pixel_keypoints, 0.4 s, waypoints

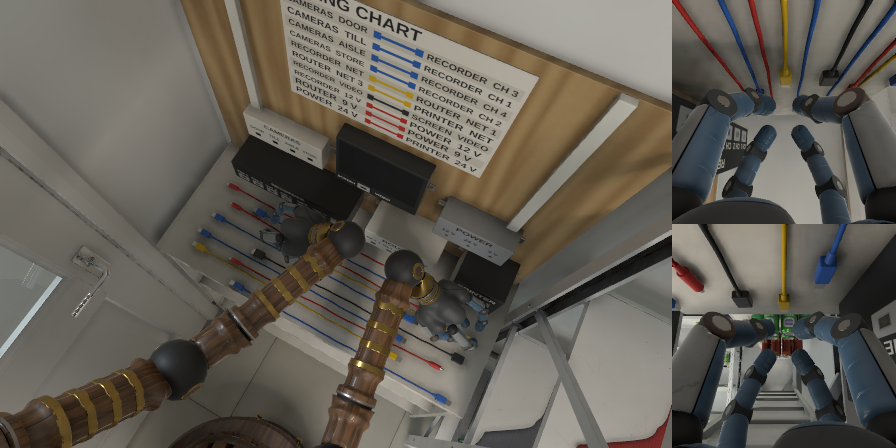R 313 256 1181, 61 58 54, 79 -53 -32, 34, tips 0 -27 179, 27 0 179, 0 27 179, -27 0 179. L -150 18 1273, -61 -5 79, 9 99 13, 34, tips 0 27 179, 26 0 179, 0 -27 179, -26 0 179. Base. Camera 1264, 0 -37 -93

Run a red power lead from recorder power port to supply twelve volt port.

R609627509622672509643655508t500500500i500500500m500500500r500500500 L470519512444526510443503512t500495500i490500500m500510500r510500500 B500500500
